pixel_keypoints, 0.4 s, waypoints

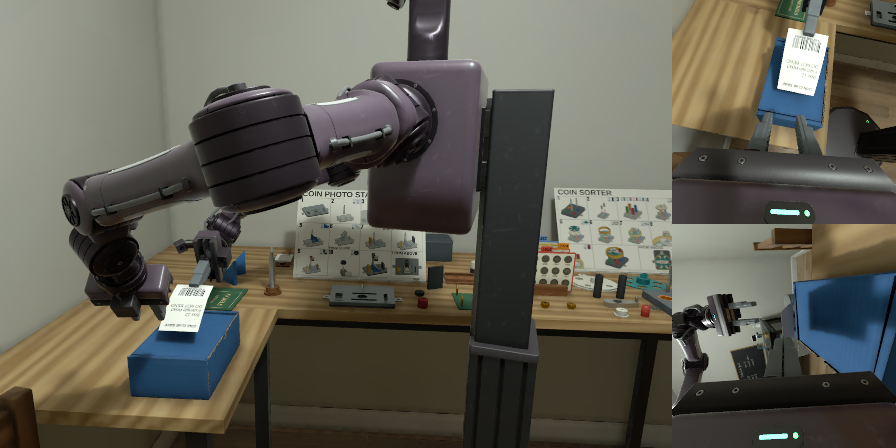R -288 124 987, -8 53 -84, 2 85 53, 0. L -314 148 802, -4 58 81, 100 0 6, 30. Base. Camera 1304, 1 -98 -22

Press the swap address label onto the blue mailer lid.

R378555506360602508362610505 L313585568343633561313634557 B500500500
